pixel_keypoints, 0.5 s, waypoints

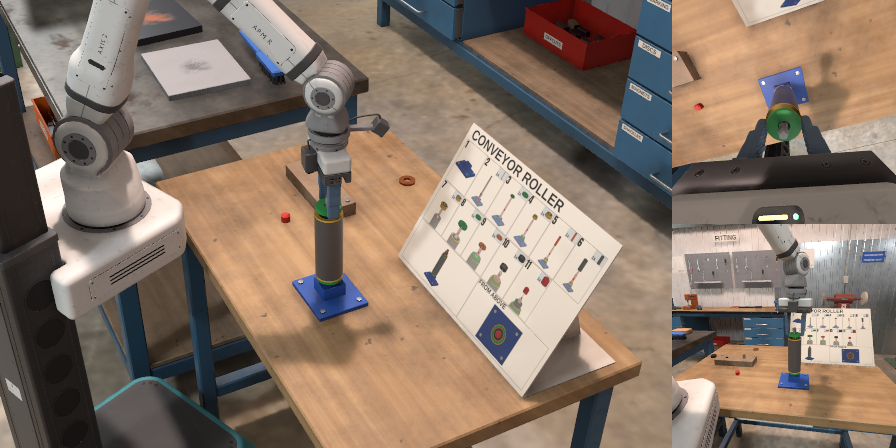R -12 -37 1645, 0 81 59, 27 57 -78, 45. Camera 1943, 0 -81 -59

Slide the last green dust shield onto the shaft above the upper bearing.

R492385503489460501496486505
